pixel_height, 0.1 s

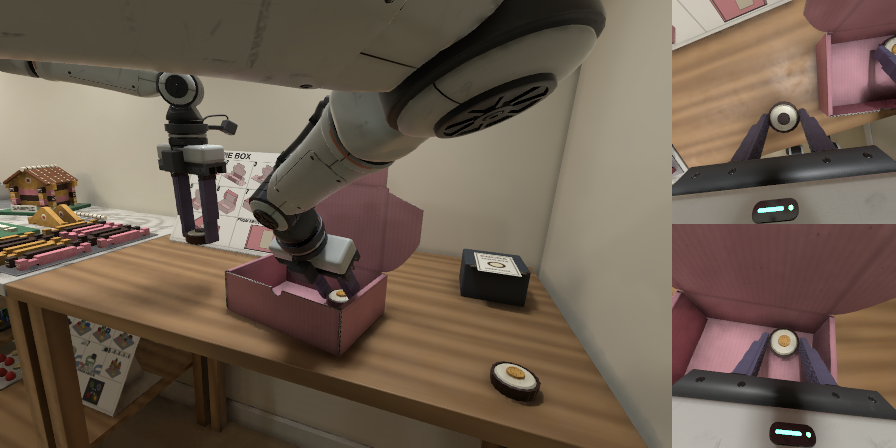R 19 269 549, 33 76 55, 86 0 -51, 56. L -255 178 607, 3 100 6, 86 0 -51, 57. Base. Camera 301, 1 24 97, 100 -4 0

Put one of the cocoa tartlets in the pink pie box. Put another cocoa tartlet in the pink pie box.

R340298024500500500515 L199232122500500500496 B500500500
